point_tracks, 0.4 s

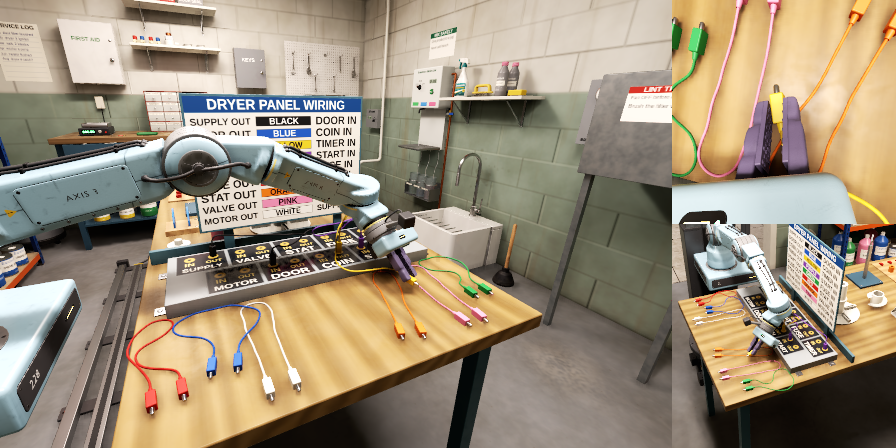R 141 102 638, 48 85 -24, -73 23 -64, 11. Base. Camera 358, 1 -94 -35
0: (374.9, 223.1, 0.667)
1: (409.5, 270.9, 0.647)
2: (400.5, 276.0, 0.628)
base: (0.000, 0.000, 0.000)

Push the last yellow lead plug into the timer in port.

0: (377.2, 217.7, 0.658)
1: (408.3, 268.0, 0.641)
2: (402.4, 271.3, 0.628)
